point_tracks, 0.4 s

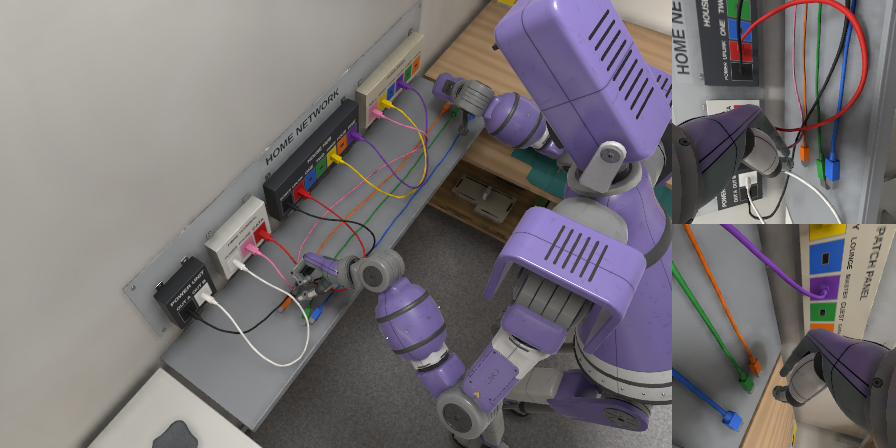R 325 -357 1467, 45 -14 88, -82 -46 35, 8, tips 15 30 124, 15 63 125, 7 43 74, -10 40 66. L -79 147 1141, -64 68 36, 47 72 -52, 0, tips 15 -37 124, 16 -56 126, 6 -44 74, -10 -40 66. Base. Camera 1077, -3 -57 -82
0: (441.1, 89.6, 1.361)
1: (457.8, 94.8, 1.462)
2: (448.8, 91.1, 1.472)
3: (0.015, 0.030, 0.124)
4: (0.015, 0.063, 0.125)
5: (0.007, 0.043, 0.074)
6: (-0.010, 0.040, 0.066)
10: (334.1, 254.8, 1.098)
11: (300.2, 295.4, 1.136)
12: (296.1, 288.1, 1.146)
13: (0.015, -0.037, 0.124)
14: (0.016, -0.056, 0.126)
15: (0.006, -0.044, 0.074)
16: (-0.010, -0.040, 0.066)
base: (0.000, 0.000, 0.000)

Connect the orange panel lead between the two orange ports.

0: (438.3, 94.0, 1.372)
1: (455.2, 98.9, 1.473)
2: (446.3, 95.2, 1.483)
3: (0.014, 0.030, 0.124)
10: (332.8, 256.8, 1.106)
11: (299.1, 297.0, 1.144)
12: (295.1, 289.7, 1.154)
13: (0.015, -0.038, 0.125)
